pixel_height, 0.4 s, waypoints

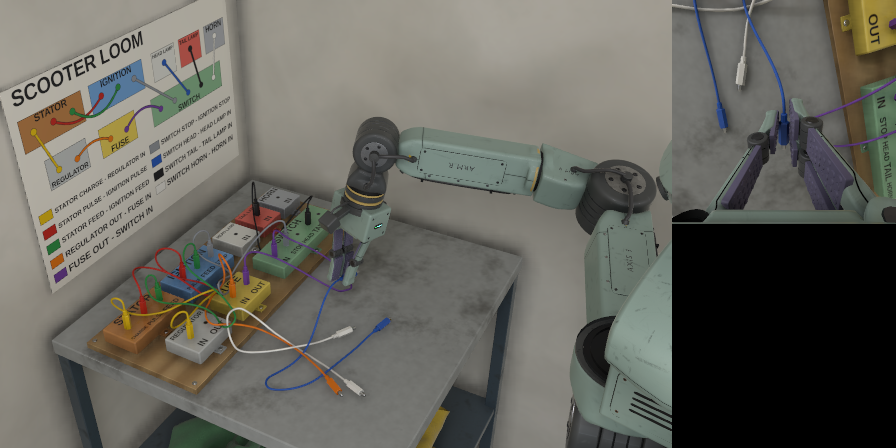R 7 812 1070, -20 98 -1, -69 -13 71, 10. Base. Camera 892, -1 56 83, 100 1 0

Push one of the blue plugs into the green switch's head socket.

R323237111491541530490
